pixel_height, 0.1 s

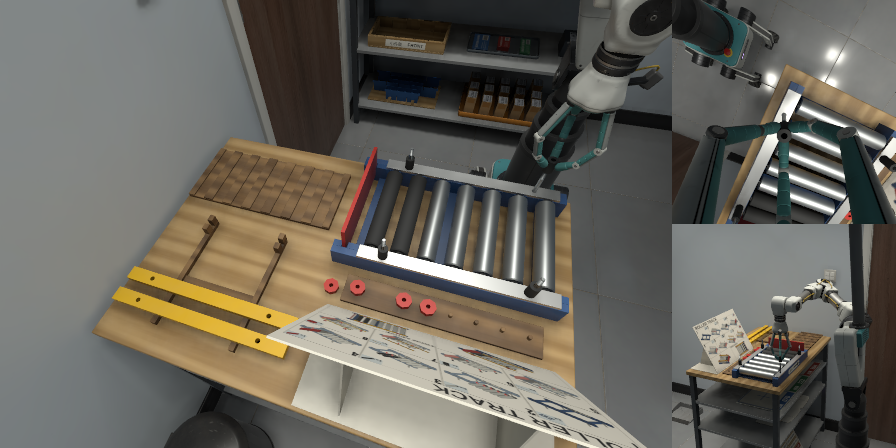R 393 536 498, 0 100 0, -41 0 -91, 13, tips 0 -12 199, 11 7 199, -13 7 199. Base. Camera 683, -6 82 57, 100 7 0

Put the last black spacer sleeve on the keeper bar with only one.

R550164136500500500487t500511496i485492494m517489493 B500500500
